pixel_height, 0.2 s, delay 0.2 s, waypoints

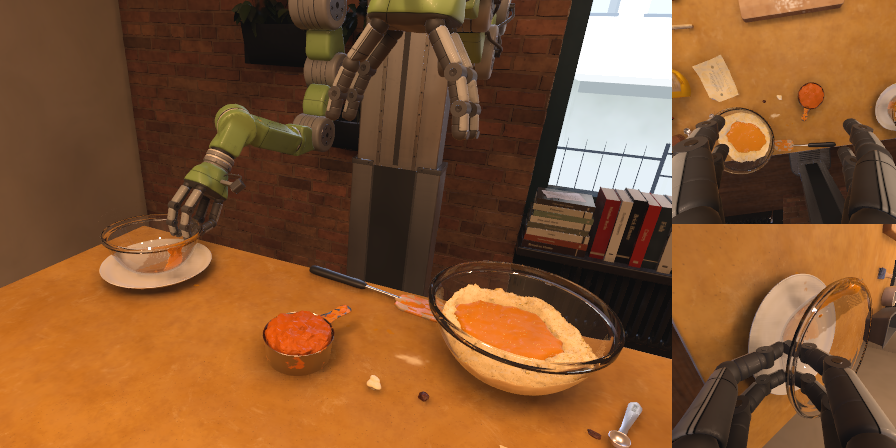R -291 365 795, -33 78 -54, -39 -63 -67, 0, tips 18 -5 144, 18 8 147, -18 9 147, -18 -5 145. L 73 70 475, -7 99 -10, -84 -1 55, 126, tips 18 74 147, 18 -74 147, -18 -74 147, -18 74 147. Camera 417, 2 39 92, 100 -4 0

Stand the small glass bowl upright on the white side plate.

R184232051499500501500t499529480i501455463m501453458r501540468 L399116348501500499500
